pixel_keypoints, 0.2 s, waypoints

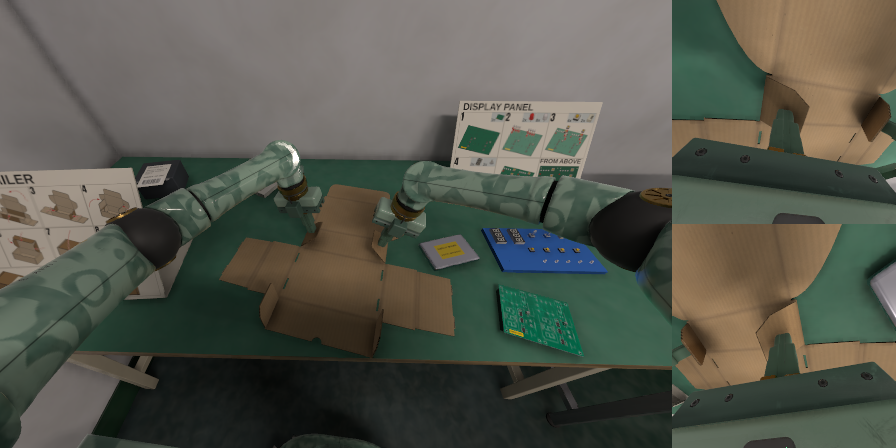R 122 45 639, -24 62 75, 94 35 1, 0. L -68 10 672, 23 71 66, 94 1 -35, 0. Base. Camera 1349, 0 -68 -73

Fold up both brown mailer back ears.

R560493543532528534538533537 L464467537489515518480516526 B500500500
